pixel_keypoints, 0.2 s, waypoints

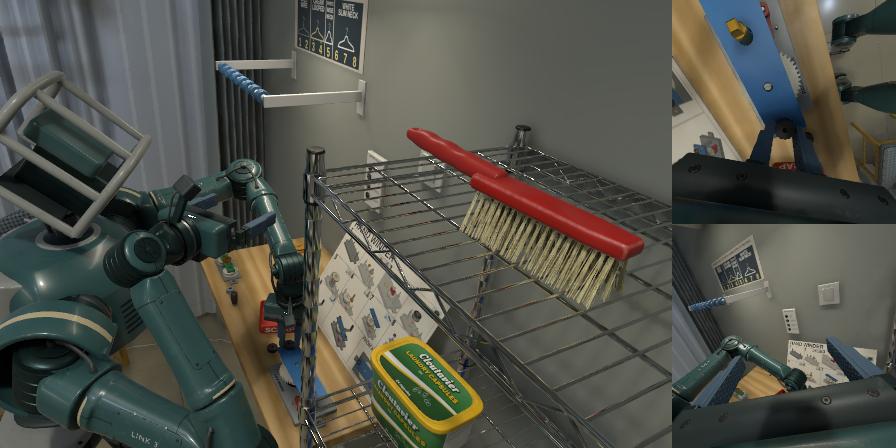R -160 -23 770, 47 -33 82, 88 26 -40, 110. L -109 279 1106, -6 88 48, -98 -13 12, 25. Base. Camera 850, 5 -88 -47

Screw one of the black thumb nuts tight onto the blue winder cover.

R350516498373464498435494498 L454616496452673500455681490 B500500500
